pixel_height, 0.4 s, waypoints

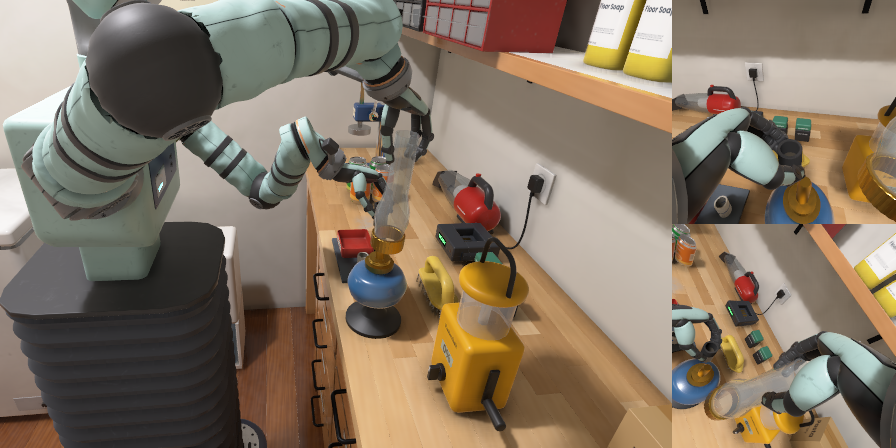R 110 218 626, -1 100 1, 85 0 52, 29, tips 12 18 104, 20 58 105, 5 61 105. L 102 371 734, 43 71 -56, -79 0 -61, 22, tips 12 -21 105, 17 -56 105, 3 -56 105. Base. Camera 622, 2 48 88, 100 -4 0

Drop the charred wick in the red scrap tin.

R401152405500500500485t502517496i499493498m499490496 L370194239500497500485t501492498i500505499m500503499 B500500500
